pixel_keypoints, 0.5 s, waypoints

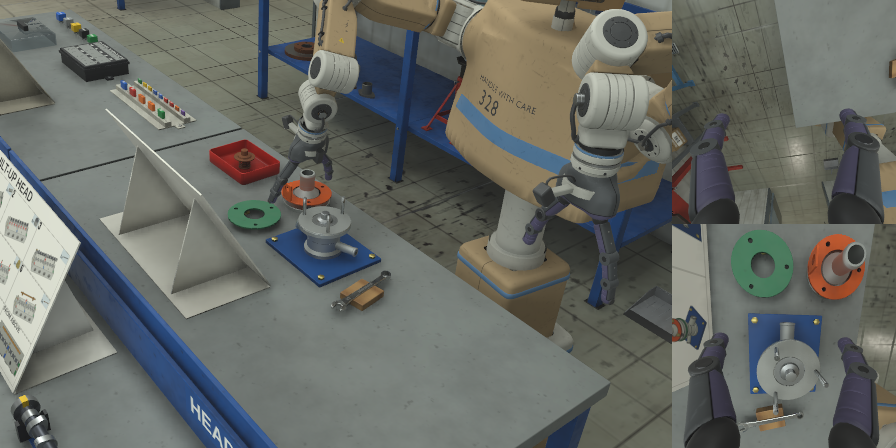R -74 -82 1656, -17 66 73, 79 -35 50, 126, tips 0 -75 146, 0 73 147. L 313 53 1040, -6 84 54, -50 -49 72, 126, tips 0 75 146, 0 -74 147. Base. Camera 961, 6 -84 -53

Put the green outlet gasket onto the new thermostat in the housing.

R423351556406444532436403550t500500500i500500500 L749440501691516501768600500 B500500500
